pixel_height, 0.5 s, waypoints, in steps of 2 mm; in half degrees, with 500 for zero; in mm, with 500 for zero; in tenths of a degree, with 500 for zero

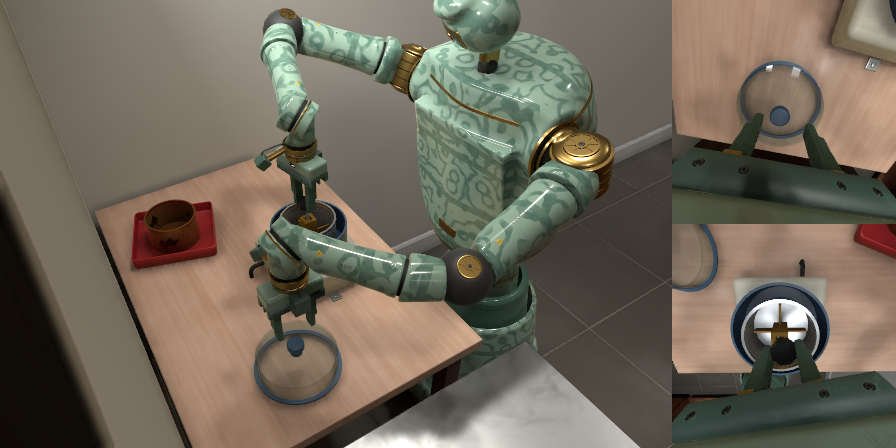R -90 736 949, 0 100 1, -69 0 73, 30. L -101 813 670, -1 100 1, 86 0 52, 56. Base. Camera 1695, -2 65 76, 100 3 0

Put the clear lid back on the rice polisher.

R306203478500497500471 L293329439499500500500 B500500500
